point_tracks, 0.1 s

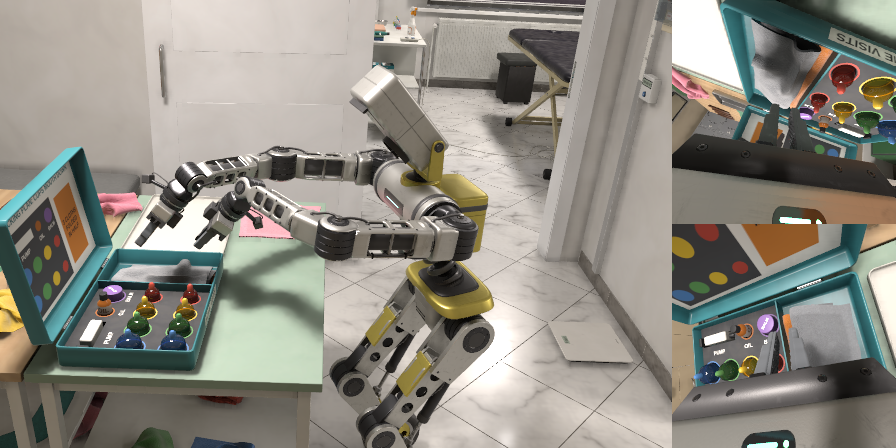R -493 40 1707, -64 75 18, -2 -25 97, 15. L -347 44 1717, -67 60 43, -1 58 -82, 15. Base. Camera 955, 5 -90 -43
0: (168.9, 203.1, 1.685)
1: (139.0, 240.7, 1.690)
2: (142.7, 236.9, 1.724)
10: (227.3, 211.3, 1.664)
11: (198.0, 244.2, 1.702)
12: (200.3, 236.0, 1.731)
base: (0.000, 0.000, 0.000)

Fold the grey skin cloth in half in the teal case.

0: (168.2, 207.7, 1.695)
1: (139.2, 244.7, 1.705)
2: (142.2, 241.3, 1.733)
10: (226.7, 215.9, 1.675)
11: (197.8, 247.9, 1.715)
12: (199.6, 241.1, 1.739)
